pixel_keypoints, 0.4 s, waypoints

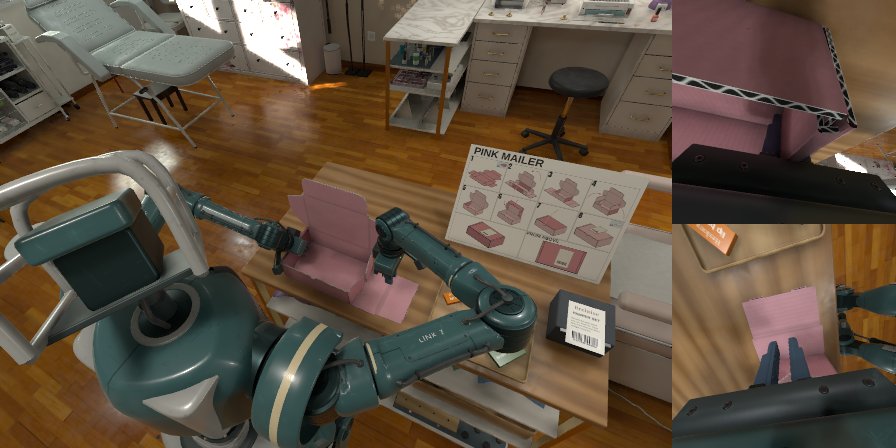R 146 139 928, 10 67 74, -48 68 -55, 15. L -107 76 1122, 34 21 92, -87 -30 39, 9. Base. Camera 897, -10 -66 -74

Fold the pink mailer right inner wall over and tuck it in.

R580557489578592486576601495 L448527506464533504469537507 B500500500
